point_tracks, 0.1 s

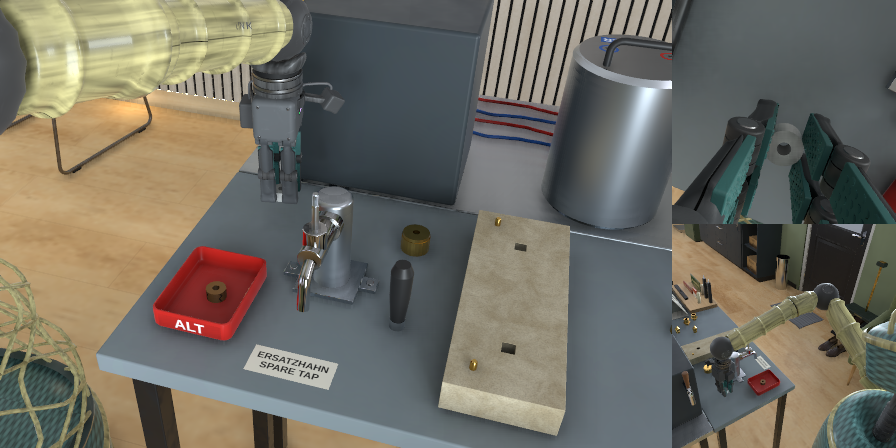R -77 -55 980, -2 81 59, -10 59 -80, 21. Camera 595, 3 -81 -59
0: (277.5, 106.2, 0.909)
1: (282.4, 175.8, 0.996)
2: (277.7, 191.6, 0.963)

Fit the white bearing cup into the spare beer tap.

0: (282.6, 89.1, 0.859)
1: (286.9, 164.5, 0.945)
2: (282.4, 179.7, 0.914)
